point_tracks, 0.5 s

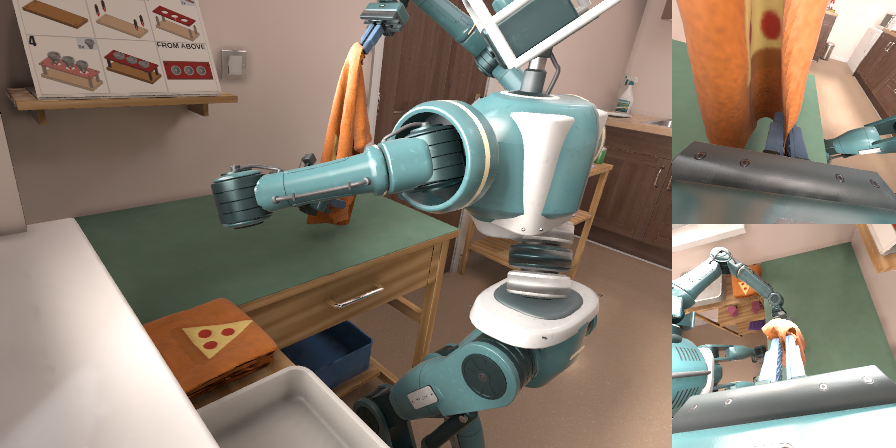R 68 -431 1068, -53 84 -11, -67 -34 66, 7. L 9 -54 1143, 67 14 73, 65 35 -67, 4. Base. Camera 516, 7 -92 -39
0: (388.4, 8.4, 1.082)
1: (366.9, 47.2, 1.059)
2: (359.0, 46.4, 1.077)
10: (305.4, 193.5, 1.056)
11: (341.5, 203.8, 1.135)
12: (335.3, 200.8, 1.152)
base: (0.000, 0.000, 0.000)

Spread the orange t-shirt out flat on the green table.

0: (391.1, 8.1, 1.085)
1: (369.4, 47.8, 1.067)
2: (361.6, 46.7, 1.085)
10: (302.8, 185.4, 1.041)
11: (338.2, 198.3, 1.122)
12: (332.0, 195.3, 1.138)
